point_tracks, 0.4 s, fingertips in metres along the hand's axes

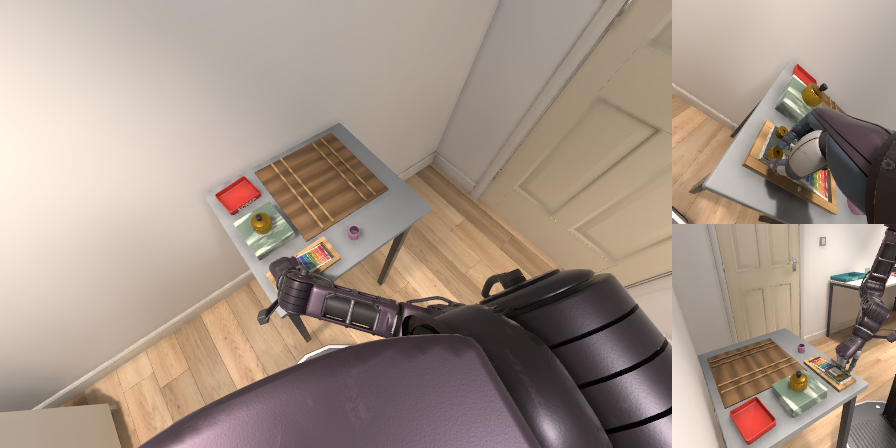R -127 144 702, 0 49 87, -51 -75 42, 7, tips 12 25 105, 13 52 106, 6 37 56, -8 35 49, -18 34 44. Base. Head -22 61. Camera 1508, 0 -49 -87
0: (274.7, 263.3, 0.597)
1: (285.9, 285.7, 0.696)
2: (281.3, 276.7, 0.707)
3 thumb: (0.012, 0.025, 0.105)
4 index: (0.013, 0.052, 0.106)
5 middle: (0.006, 0.037, 0.056)
6 ring: (-0.008, 0.035, 0.049)
7 little: (-0.018, 0.034, 0.044)
base: (0.000, 0.000, 0.000)
head: (-0.378, 1.056)

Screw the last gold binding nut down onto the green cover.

0: (274.1, 264.0, 0.597)
1: (288.5, 286.2, 0.696)
2: (278.4, 277.3, 0.707)
3 thumb: (0.013, 0.021, 0.105)
4 index: (0.013, 0.058, 0.105)
5 middle: (0.006, 0.035, 0.059)
6 ring: (-0.008, 0.034, 0.051)
7 little: (-0.018, 0.034, 0.047)
